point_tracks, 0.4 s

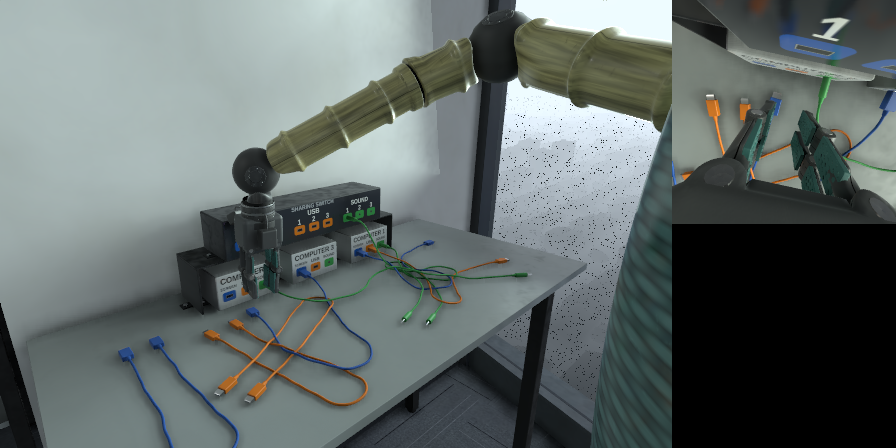R -153 120 826, -3 94 34, 83 -17 54, 32. Camera 430, -2 -95 -30
0: (257.6, 226.8, 0.785)
1: (247.7, 285.2, 0.812)
2: (271.5, 278.8, 0.841)

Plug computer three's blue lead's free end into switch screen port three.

0: (249.5, 241.6, 0.781)
1: (240.7, 301.0, 0.804)
2: (265.5, 294.5, 0.830)
